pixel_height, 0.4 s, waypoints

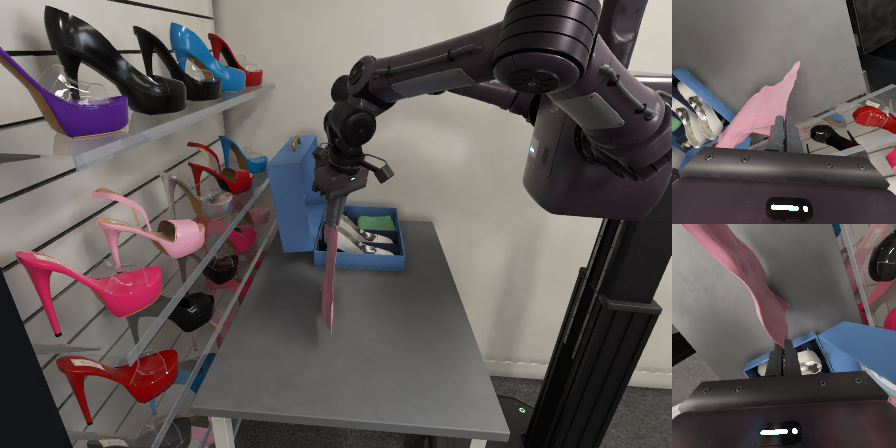R 6 378 951, -4 100 -7, -89 0 46, 2. L 1 324 727, -16 98 14, -67 0 -74, 2. Base. Camera 629, 1 42 91, 100 -2 0

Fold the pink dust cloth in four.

R330188291516496492498 L330222298504529503498 B500500500
